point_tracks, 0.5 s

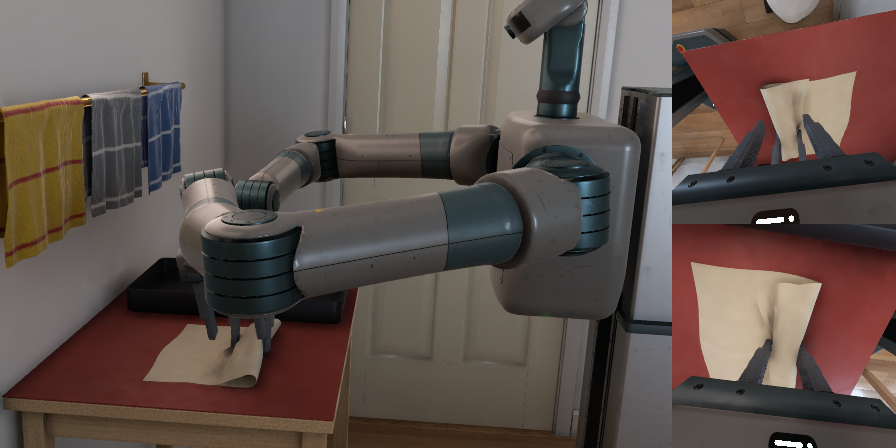R -153 215 1353, -5 99 9, 99 5 -9, 45. L -164 174 1243, 9 84 54, -99 3 12, 70. Base. Camera 539, 3 -97 -23
0: (252.2, 276.7, 1.342)
1: (232.0, 341.5, 1.356)
2: (267.6, 344.0, 1.350)
10: (223.3, 270.0, 1.178)
11: (208.9, 329.1, 1.248)
12: (262.3, 328.3, 1.238)
base: (0.000, 0.000, 0.000)

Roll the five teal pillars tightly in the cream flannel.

0: (252.2, 276.7, 1.343)
1: (233.5, 341.6, 1.356)
2: (266.4, 343.9, 1.351)
10: (223.5, 270.2, 1.178)
11: (209.3, 329.2, 1.248)
12: (262.7, 328.3, 1.237)
